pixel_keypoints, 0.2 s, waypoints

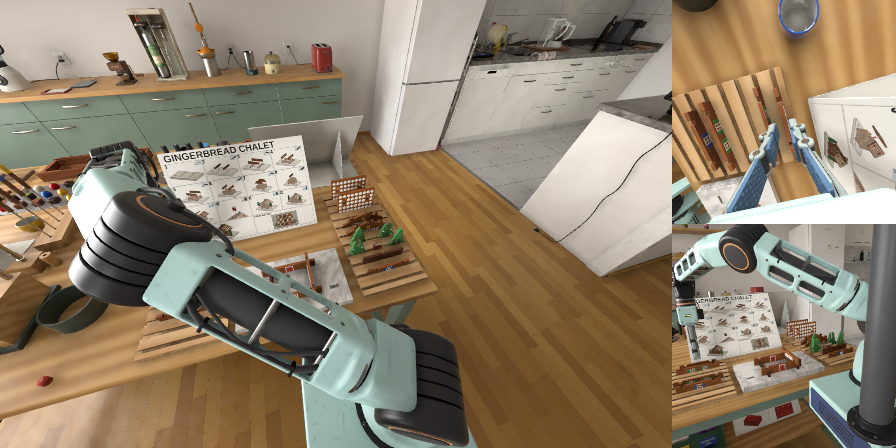R -427 71 647, 1 70 71, -27 -68 68, 20. Base. Camera 1388, 0 -70 -72

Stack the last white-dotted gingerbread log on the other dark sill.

R330492502351544502354528502 B500500500
